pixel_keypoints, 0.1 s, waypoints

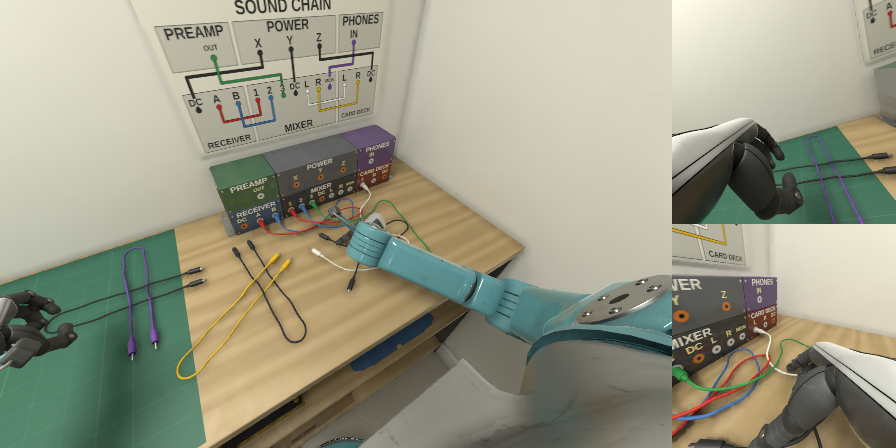R 54 19 677, -40 22 89, 76 -45 46, 72, tips 15 -12 123, 15 106 124, 6 44 75. L -436 154 401, 4 29 96, 74 64 -23, 12, tips 17 -28 107, 17 -66 108, 6 -44 74. Base. Head -31 45. Camera 512, 0 -71 -71

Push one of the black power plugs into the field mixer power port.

R543493496507519500530498494t500500500i500500500m499500501 L130652500235649501227631499t499501500i500500500m500500500 B500500500 E501500
